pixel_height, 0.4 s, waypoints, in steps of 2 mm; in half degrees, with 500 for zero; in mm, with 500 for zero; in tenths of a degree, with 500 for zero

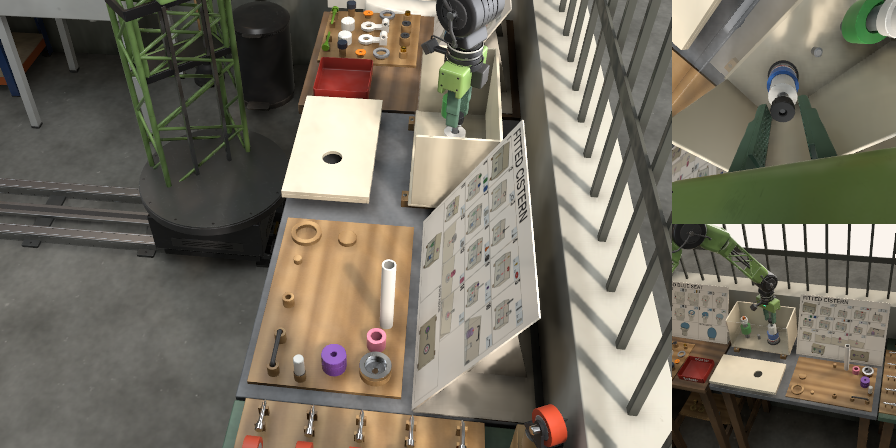R 216 859 1131, 0 100 0, 52 0 85, 36. Base. Camera 1819, -1 71 70, 100 2 0

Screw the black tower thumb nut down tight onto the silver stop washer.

R456118480500481500501 B500500500
